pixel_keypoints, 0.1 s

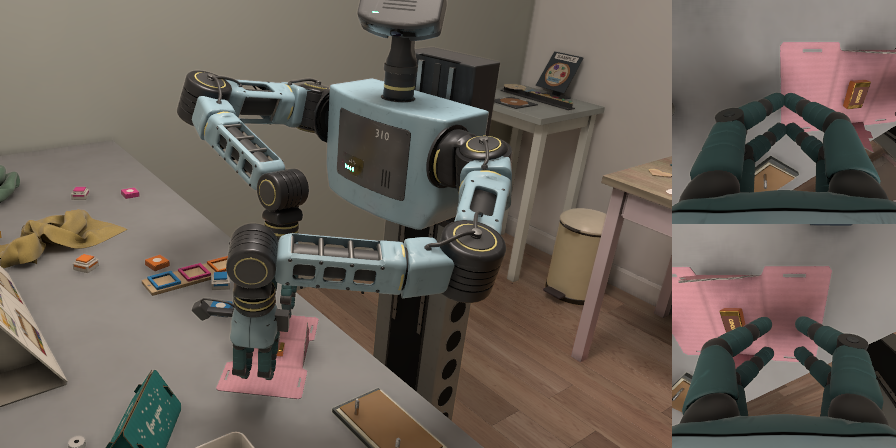R -104 149 1179, -6 94 33, 8 -32 94, 22, tips 19 -19 131, 19 19 131, -19 19 131, -19 -19 131. L -121 224 1001, -4 82 57, 11 -56 82, 0, tips 19 6 130, 19 -6 131, -19 -4 130, -19 9 131. Base. Camera 685, 5 -91 -42

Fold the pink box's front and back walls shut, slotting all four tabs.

R448518537444615535447603528t500504500i500495500m500496500r500504500 L419640506422716507420735504t500499500i500504498m500504498r500497498 B500500500
